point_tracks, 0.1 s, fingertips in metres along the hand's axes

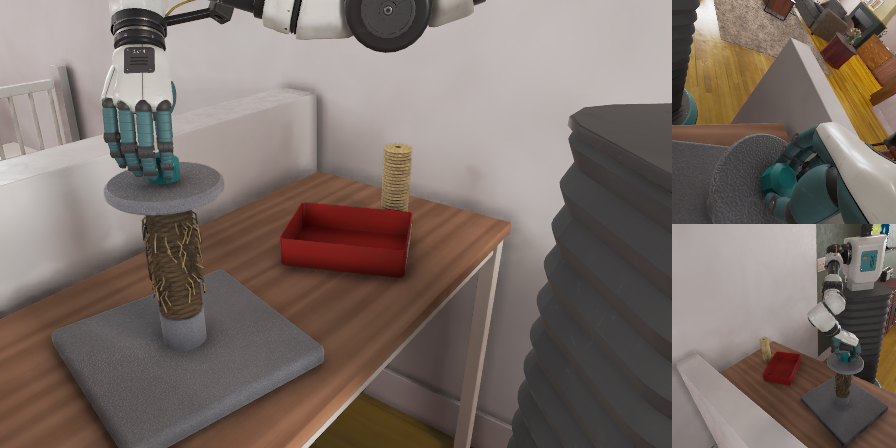R -214 -77 693, -2 90 44, 21 43 -88, 30, tips 17 25 124, 22 71 125, 4 70 125, -12 65 122, -28 67 109. Base. Camera 536, 1 -90 -44
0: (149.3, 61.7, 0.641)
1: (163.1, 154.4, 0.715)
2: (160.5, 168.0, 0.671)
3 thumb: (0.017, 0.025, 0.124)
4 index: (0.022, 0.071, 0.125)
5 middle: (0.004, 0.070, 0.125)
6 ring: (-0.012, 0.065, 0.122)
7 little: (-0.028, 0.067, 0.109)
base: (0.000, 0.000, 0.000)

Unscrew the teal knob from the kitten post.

0: (146.2, 61.9, 0.638)
1: (161.9, 156.5, 0.707)
2: (158.7, 166.7, 0.674)
3 thumb: (0.018, 0.024, 0.124)
4 index: (0.022, 0.072, 0.125)
5 middle: (0.004, 0.071, 0.125)
6 ring: (-0.012, 0.066, 0.122)
7 little: (-0.028, 0.068, 0.109)
